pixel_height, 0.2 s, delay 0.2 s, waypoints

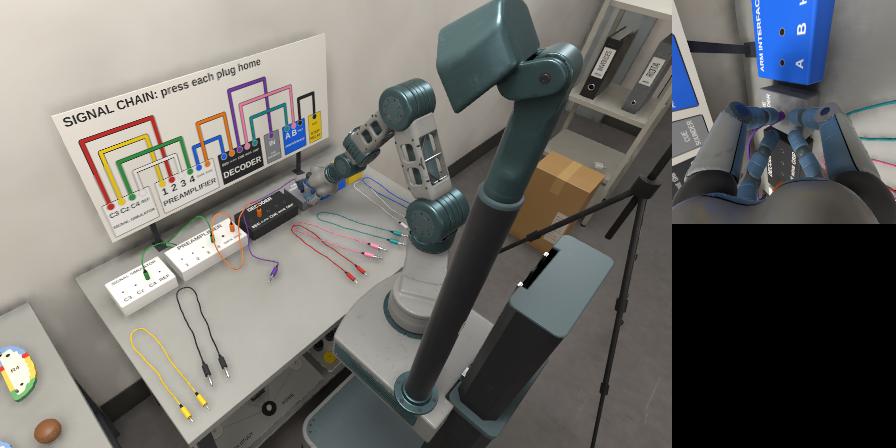R -41 888 1079, -46 76 46, -12 46 -88, 26, tips 0 -23 158, 21 0 157, 0 21 157, -23 0 158. Base. Camera 965, 4 70 72, 100 -6 0

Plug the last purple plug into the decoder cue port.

R313195102467513509500t500501499i501500500m500501500r501500499 B500500500
